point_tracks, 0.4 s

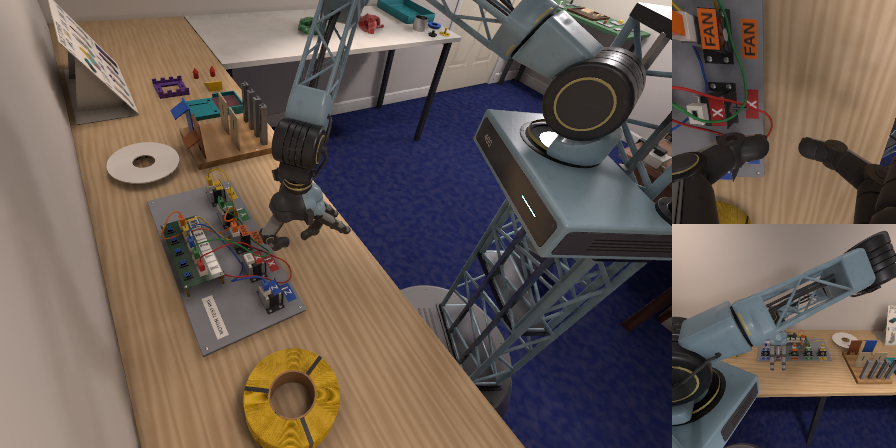R -98 40 878, -11 68 73, 86 -31 41, 30, tips 0 -28 158, 30 125 157, 0 26 160, -30 124 157. Base. Camera 762, 12 -68 -72
0: (295.6, 203.8, 0.791)
1: (284.4, 243.0, 0.868)
2: (303.4, 236.2, 0.889)
3: (0.000, -0.028, 0.158)
4: (0.030, 0.125, 0.157)
5: (0.000, 0.026, 0.160)
6: (-0.030, 0.124, 0.157)
base: (0.000, 0.000, 0.000)

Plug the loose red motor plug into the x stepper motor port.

0: (284.5, 197.3, 0.755)
1: (274.8, 236.2, 0.838)
2: (294.2, 234.4, 0.847)
3: (0.000, -0.025, 0.158)
4: (0.030, 0.125, 0.158)
5: (0.000, 0.022, 0.159)
6: (-0.030, 0.124, 0.156)
